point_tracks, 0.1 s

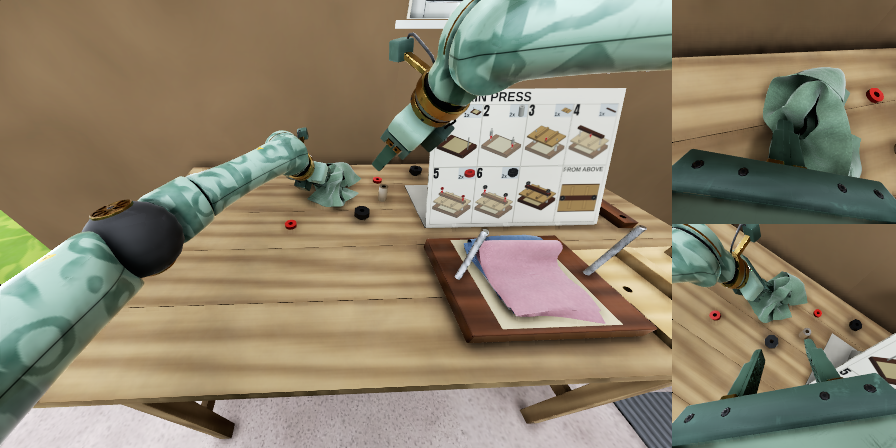R 100 -132 416, -23 21 95, 66 -68 31, 56. L -51 -122 665, 25 12 96, 93 23 -27, 0. Base. Head -3 41. Camera 365, 0 -75 -66
0: (430.0, 106.2, 0.302)
1: (376.7, 164.2, 0.404)
2: (400.6, 140.4, 0.428)
10: (301.8, 167.5, 0.550)
11: (320.8, 182.7, 0.663)
12: (314.7, 181.4, 0.668)
base: (0.000, 0.000, 0.000)
head: (-0.050, 0.721)

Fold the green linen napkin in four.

0: (429.8, 106.4, 0.303)
1: (376.6, 164.3, 0.405)
2: (400.5, 140.5, 0.429)
10: (301.2, 168.8, 0.552)
11: (320.2, 184.0, 0.664)
12: (314.1, 182.8, 0.670)
